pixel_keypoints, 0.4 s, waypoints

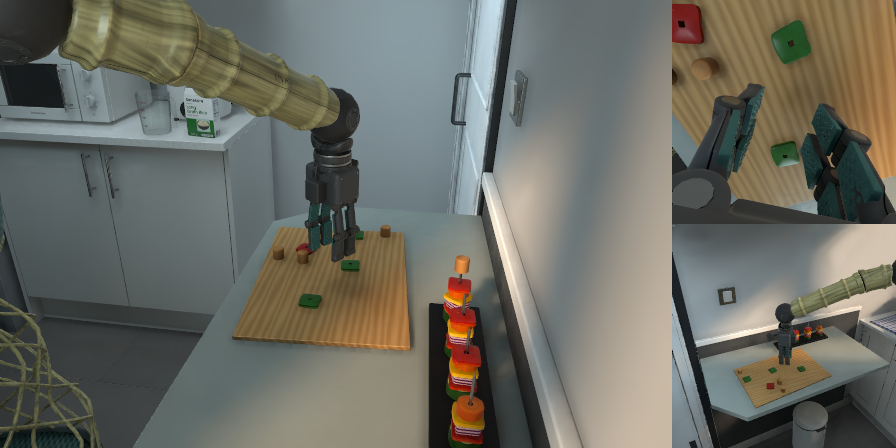R -8 34 947, -1 90 43, 71 31 -64, 46. Camera 525, 1 -90 -43

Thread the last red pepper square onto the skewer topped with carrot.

R468422626456500612483511629
